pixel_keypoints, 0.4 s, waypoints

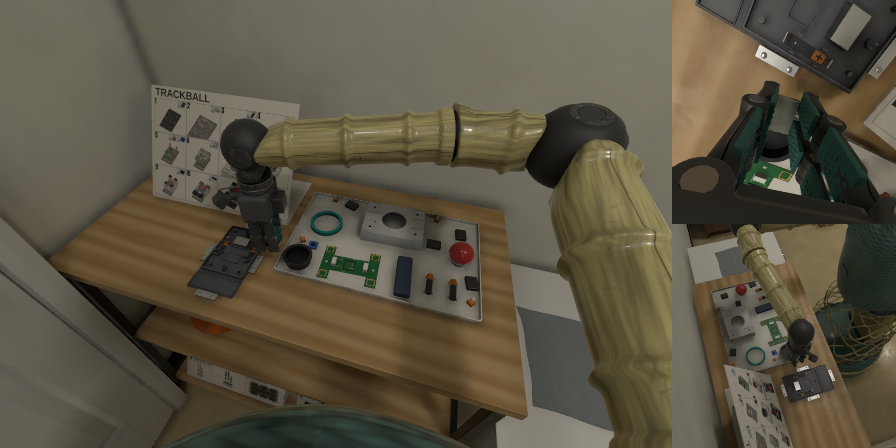R -148 33 679, 0 71 70, 9 -70 71, 21. Base. Camera 1376, 0 -71 -70

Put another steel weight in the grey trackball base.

R381462519392531524399515513 B500500500
